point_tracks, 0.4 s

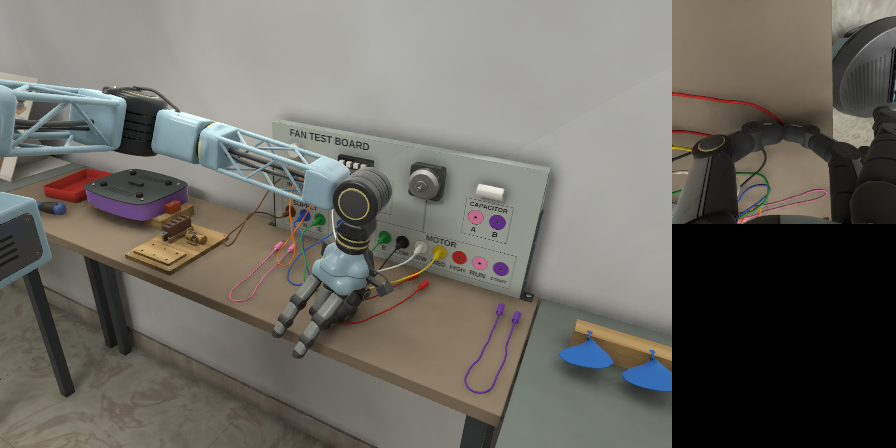R -2 190 943, -17 86 49, -72 23 -66, 0, tips 0 -12 158, 30 117 163, 0 6 161, -30 117 163. Camera 601, 2 -89 -45
0: (345.0, 270.2, 0.885)
1: (337.6, 317.7, 0.950)
2: (330.3, 321.4, 0.937)
3: (0.000, -0.012, 0.158)
4: (0.030, 0.117, 0.163)
5: (0.000, 0.006, 0.161)
6: (-0.030, 0.117, 0.163)

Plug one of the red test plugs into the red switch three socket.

0: (351.1, 261.5, 0.859)
1: (342.7, 310.8, 0.924)
2: (335.0, 314.2, 0.912)
3: (0.000, 0.005, 0.146)
4: (0.030, 0.104, 0.172)
5: (0.000, -0.022, 0.140)
6: (-0.030, 0.104, 0.172)
